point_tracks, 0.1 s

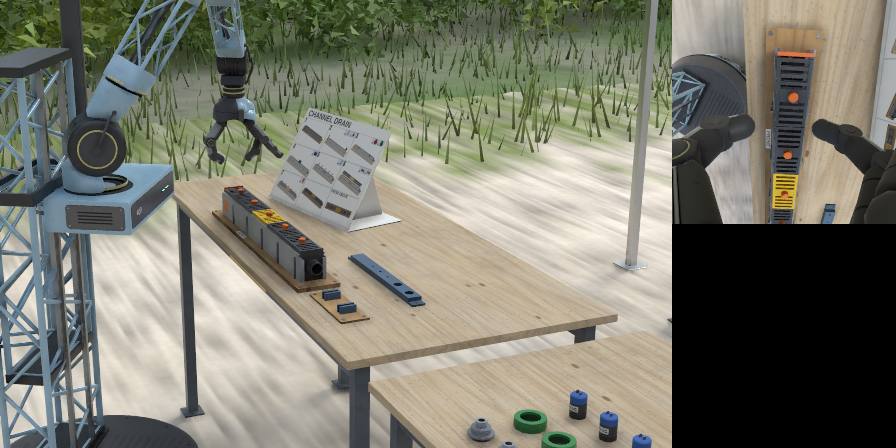R -281 -184 3070, -1 94 33, 92 -12 37, 59, tips 0 -42 166, 30 123 158, 0 40 168, -30 120 161. Base. Camera 925, 0 -96 -30
0: (233.2, 115.0, 3.030)
1: (220.3, 158.4, 3.056)
2: (247.4, 155.7, 3.085)
3: (0.000, -0.042, 0.166)
4: (0.030, 0.123, 0.158)
5: (0.000, 0.040, 0.168)
6: (-0.030, 0.120, 0.161)
base: (0.000, 0.000, 0.000)

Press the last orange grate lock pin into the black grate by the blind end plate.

0: (227.1, 105.8, 3.017)
1: (214.0, 149.4, 3.041)
2: (241.3, 147.0, 3.071)
4: (0.030, 0.124, 0.157)
5: (0.000, 0.040, 0.169)
6: (-0.030, 0.125, 0.157)
